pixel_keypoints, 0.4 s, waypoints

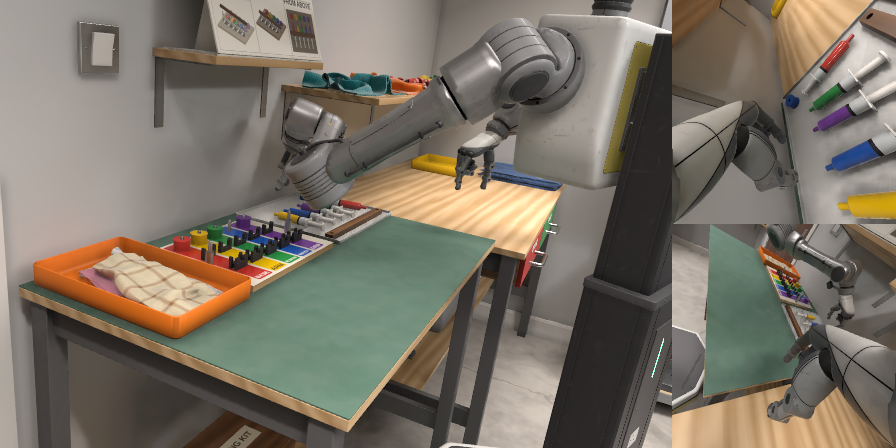R 366 -106 1519, -11 95 29, -91 2 -41, 47, tips 12 8 134, 16 94 136, 7 47 81, -11 43 71. L -139 -108 1507, -47 82 32, -19 27 -95, 29, tips 13 -20 134, 16 -82 135, 7 -47 80, -11 -44 71. Base. Camera 434, 11 -95 -29

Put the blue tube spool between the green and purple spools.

R642374500t500500500i500499500m500500500r500500500 L486387584466441587472437583t500501500i500500500m500500500r500500500 B500500500
